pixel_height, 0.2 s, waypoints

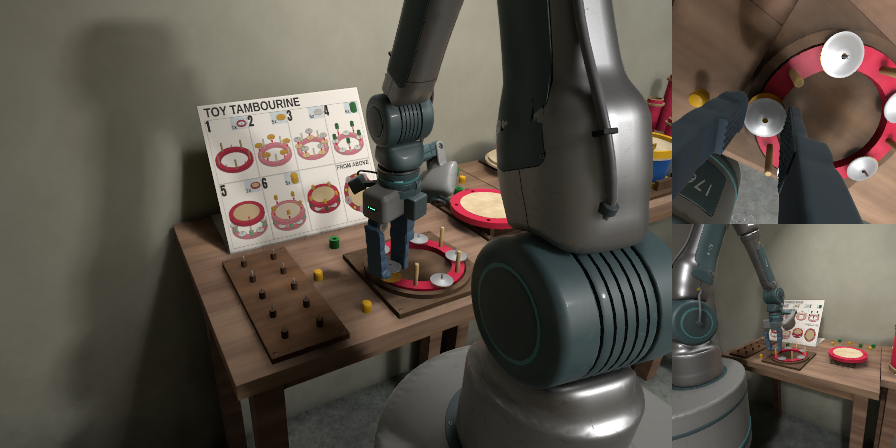R 98 442 686, 4 100 3, 72 -5 69, 34. Camera 491, -1 48 88, 100 1 0

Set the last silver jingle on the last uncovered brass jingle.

R396264041500500500496
